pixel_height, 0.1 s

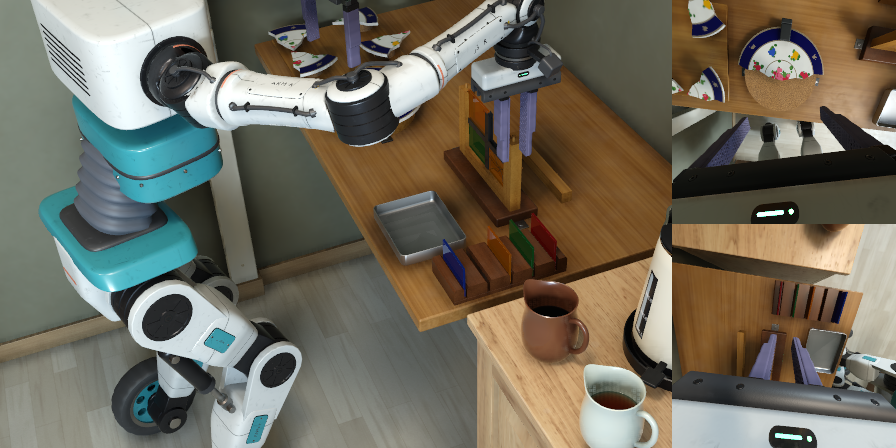R 203 947 1331, 0 100 0, -95 0 -32, 28. L -90 948 1716, 0 100 0, 57 0 -82, 128. Base. Camera 1131, -6 63 78, 100 9 0

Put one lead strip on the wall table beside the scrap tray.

R506120200500500500500 L332045183
